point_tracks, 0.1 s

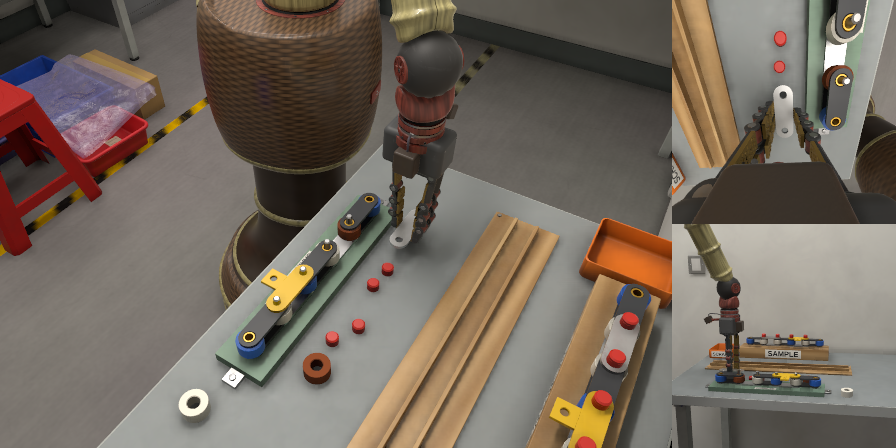R 117 -6 909, 0 70 72, -84 -39 38, 29. Base. Camera 1481, -1 -70 -72
0: (415.7, 160.9, 0.823)
1: (422.2, 225.3, 0.900)
2: (394.8, 213.3, 0.919)
base: (0.000, 0.000, 0.000)

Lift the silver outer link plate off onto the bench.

0: (417.1, 172.2, 0.841)
1: (421.0, 233.1, 0.920)
2: (400.1, 224.0, 0.934)
